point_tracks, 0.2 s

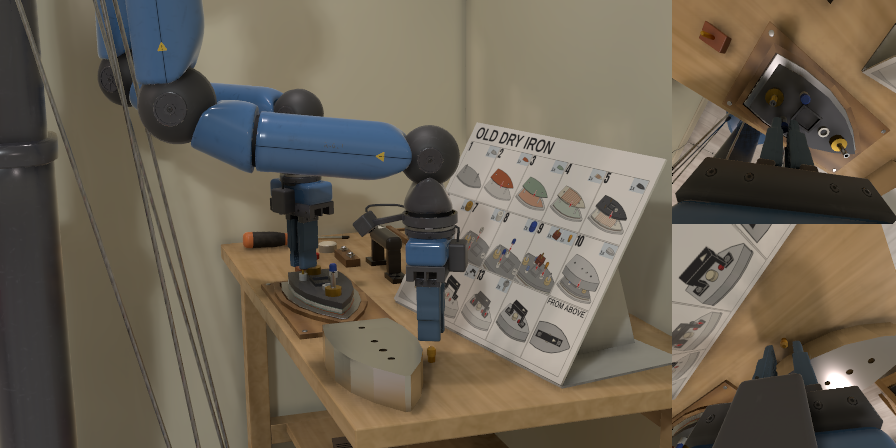R 123 133 1440, 3 97 22, -22 22 -95, 26. L -50 53 1722, 3 98 22, 66 14 -73, 11. Base. Camera 1296, -3 -98 -22
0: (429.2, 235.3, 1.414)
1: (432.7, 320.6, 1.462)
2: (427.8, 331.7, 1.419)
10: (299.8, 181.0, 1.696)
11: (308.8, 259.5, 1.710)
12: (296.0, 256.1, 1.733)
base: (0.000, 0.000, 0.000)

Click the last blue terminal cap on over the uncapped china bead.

0: (429.3, 235.5, 1.414)
1: (432.7, 320.8, 1.462)
2: (427.8, 331.8, 1.419)
10: (299.1, 181.6, 1.697)
11: (306.0, 259.4, 1.716)
12: (297.6, 257.2, 1.731)
